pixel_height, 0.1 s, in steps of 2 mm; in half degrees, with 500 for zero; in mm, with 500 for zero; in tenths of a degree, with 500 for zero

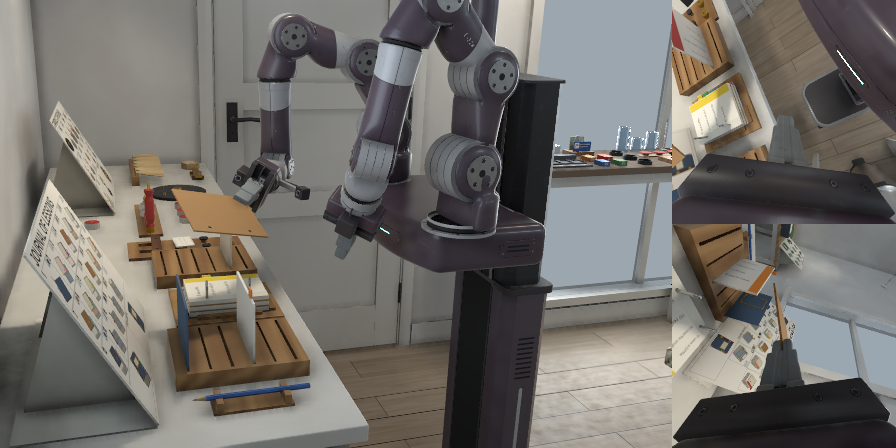R -168 350 1314, -22 10 -97, 41 -89 -19, 2. L 25 420 1253, -18 85 49, 89 36 -28, 0. Base. Camera 1426, 1 28 96, 100 -3 0

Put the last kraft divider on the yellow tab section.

R253212523489517479498 L342248503500500500501 B500500500
